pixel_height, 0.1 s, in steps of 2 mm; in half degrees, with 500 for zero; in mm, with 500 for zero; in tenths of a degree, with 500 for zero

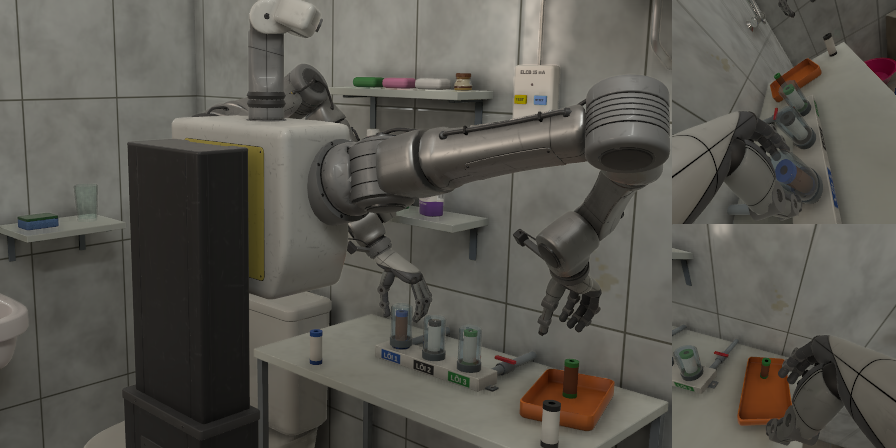R 407 460 1459, -21 92 32, 78 -3 62, 58, tips 13 14 134, 25 88 135, 6 88 135, -11 88 132. L 158 567 1855, 0 100 0, -92 0 38, 57, tips 13 -14 134, 25 -87 136, 6 -87 136, -11 -87 132. Base. Camera 1458, 0 19 98, 100 -1 0

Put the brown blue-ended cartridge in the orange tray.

R555321499500500500501t500500500i500500500m500500500r500500500 L401312446500500500491t501493500i500505500m500506500r500505500 B500500500
